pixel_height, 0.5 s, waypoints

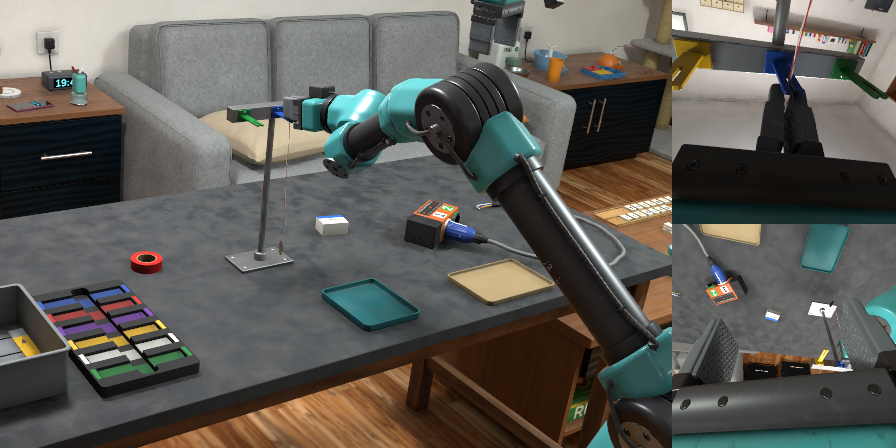R 309 349 1640, 0 100 0, -55 0 -84, 94. L -22 519 1694, -71 17 69, -70 -1 -72, 5. Camera 862, 4 40 92, 99 -11 0

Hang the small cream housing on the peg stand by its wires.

L292107343500500500516
